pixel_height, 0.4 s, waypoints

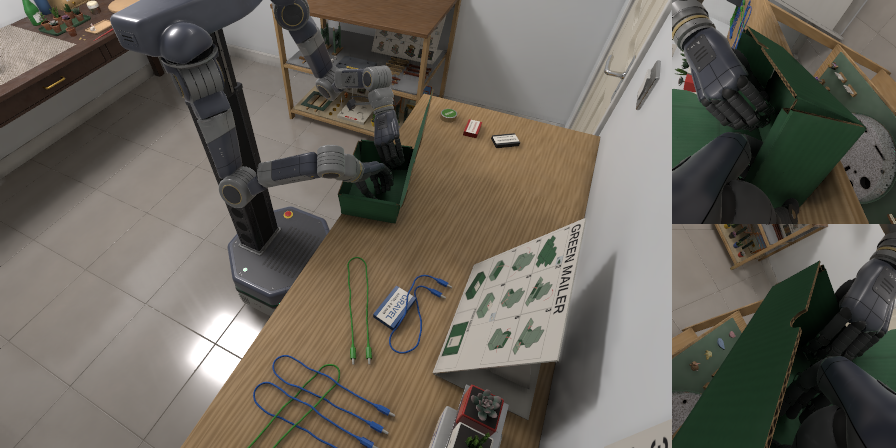R 79 830 786, 43 88 -20, 39 1 92, 25, tips 14 26 125, 20 63 124, 4 69 125, -13 70 122, -27 73 109. L 139 821 933, 45 89 -12, 27 -1 96, 25, tips 17 -41 122, 20 -83 126, 4 -80 125, -13 -83 122, -28 -89 109. Base. Camera 848, -4 77 63, 100 5 0

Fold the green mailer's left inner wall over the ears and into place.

R376195011500500502504t501499500i502506502m500500500l500500500 L392156031500500500475t502475489i500514498m501514497r500506499l500503501 B501500500
